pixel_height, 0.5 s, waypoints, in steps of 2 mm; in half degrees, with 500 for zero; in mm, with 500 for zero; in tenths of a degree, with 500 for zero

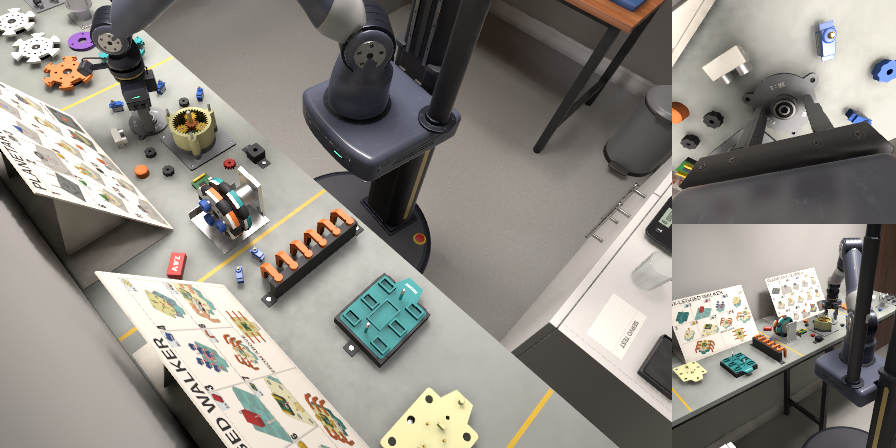R -395 780 779, 0 100 0, -36 0 93, 54. Base. Camera 1669, 5 84 54, 100 -6 0

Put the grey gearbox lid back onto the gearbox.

R146116445500500500456 B500500500
